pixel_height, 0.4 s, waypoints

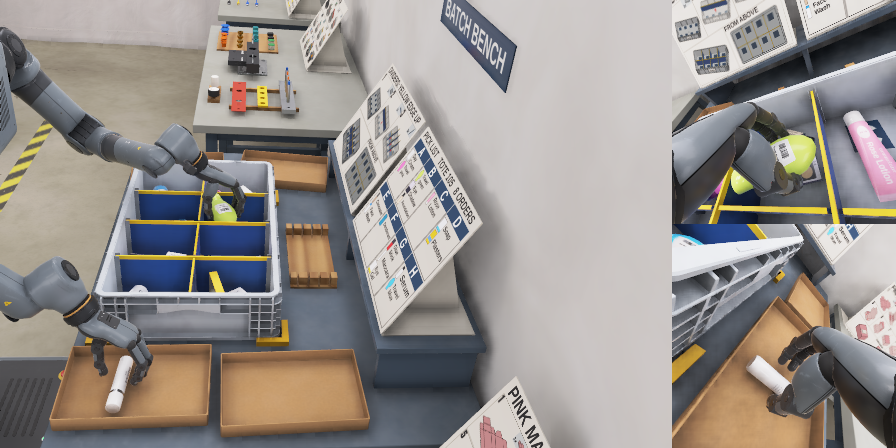R -331 934 924, 0 99 -17, 100 1 6, 47, tips 17 15 124, 26 79 125, 6 79 125, -15 78 121. L -204 875 1428, 8 98 -16, -88 -1 -47, 51, tips 17 -11 123, 26 -79 125, 6 -79 125, -15 -78 121. Base. Camera 972, 5 52 85, 100 -9 0

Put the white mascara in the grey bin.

R120374022500500500497t500501500i500499500m500498501r500500500 L224230043500500499485t501489499i500505500m500504499r500502500 B500500500
